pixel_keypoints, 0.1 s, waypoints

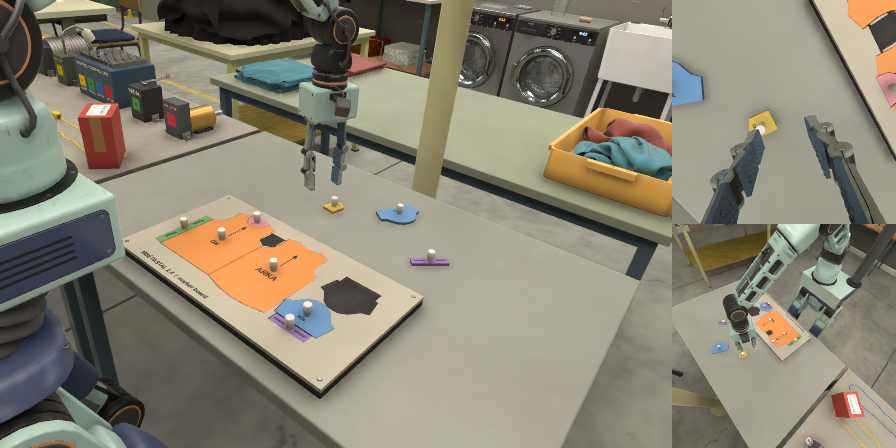R -25 -96 978, -7 86 51, -84 22 -49, 50. Base. Camera 498, 7 -85 -52

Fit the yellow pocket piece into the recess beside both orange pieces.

R502353528512433525482441530 B500499500
